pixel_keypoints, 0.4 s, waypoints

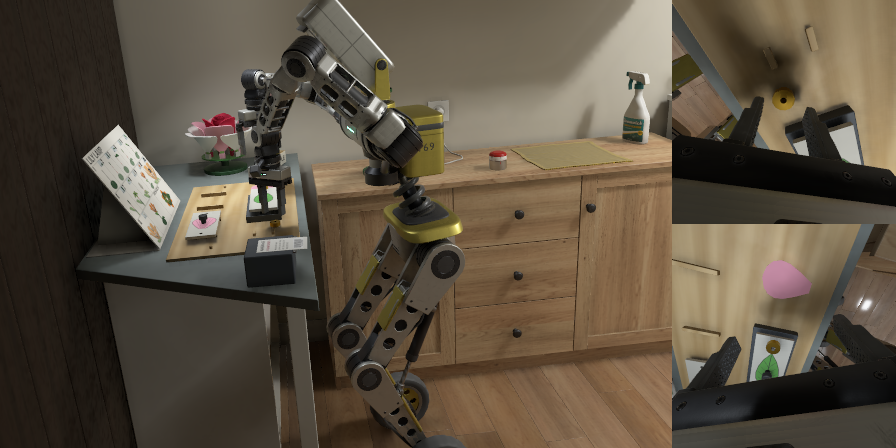R -233 -239 2140, 7 94 33, 85 -23 47, 110. L -171 -40 1873, 7 94 34, -85 -12 51, 47. Base. Camera 645, -7 -94 -34

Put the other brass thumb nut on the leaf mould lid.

R421326505407389504443377507 L432414500 B500500500
